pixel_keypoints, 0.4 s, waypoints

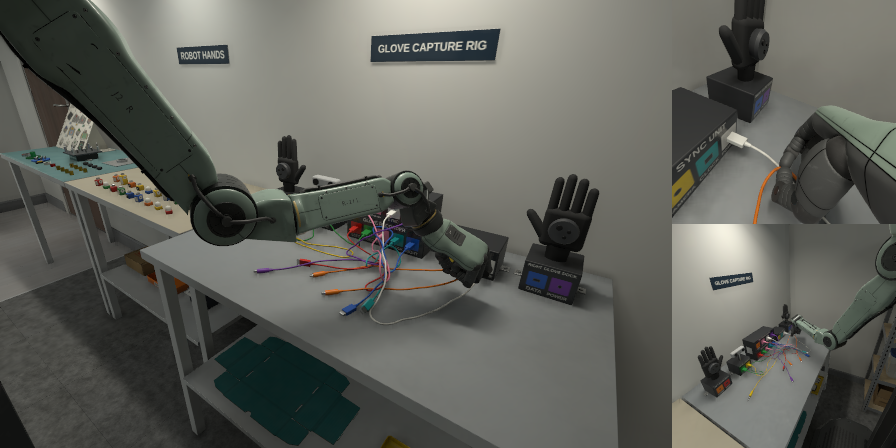R 288 121 778, 20 75 63, 81 22 -54, 0, tips 22 47 129, 25 64 131, 8 53 78, -14 51 70. Base. Camera 467, 1 -92 -40

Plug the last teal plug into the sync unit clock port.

R649526442640583448650589447t500505498i501495498m500500500r500500500 B500500501
